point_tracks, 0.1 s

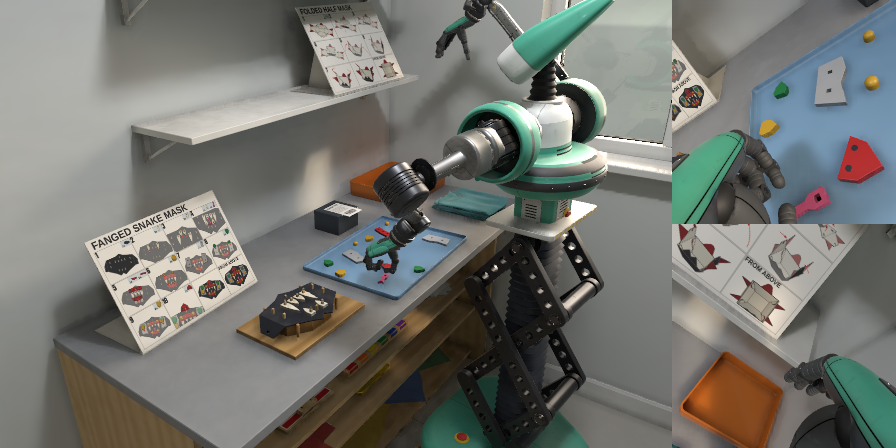R 410 -590 1979, 2 92 40, -78 -23 58, 96, tips 15 -12 123, 21 106 124, 4 106 125, -13 107 122, -28 104 102. L 131 145 1657, 2 91 41, 93 13 -34, 7, tips 18 -31 106, 18 -63 108, 6 -43 74, -10 -40 66, -21 -39 60. Base. Camera 827, -2 -92 -40
0: (454.1, 18.3, 1.931)
1: (467.3, 55.6, 1.945)
2: (437.4, 53.7, 2.013)
3: (0.015, -0.012, 0.123)
4: (0.021, 0.106, 0.124)
5: (0.004, 0.106, 0.125)
6: (-0.013, 0.107, 0.122)
7: (-0.028, 0.104, 0.102)
10: (379.9, 235.6, 1.609)
11: (384.0, 273.3, 1.653)
12: (375.2, 271.8, 1.662)
13: (0.018, -0.031, 0.106)
14: (0.018, -0.063, 0.108)
15: (0.006, -0.043, 0.074)
16: (-0.010, -0.040, 0.066)
17: (-0.021, -0.039, 0.060)
base: (0.000, 0.000, 0.000)

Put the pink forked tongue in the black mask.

0: (454.1, 18.2, 1.931)
1: (467.2, 55.6, 1.945)
2: (437.4, 53.6, 2.012)
10: (382.3, 236.8, 1.610)
11: (386.4, 274.4, 1.654)
12: (377.5, 272.8, 1.664)
14: (0.018, -0.062, 0.108)
15: (0.006, -0.044, 0.074)
17: (-0.021, -0.039, 0.059)
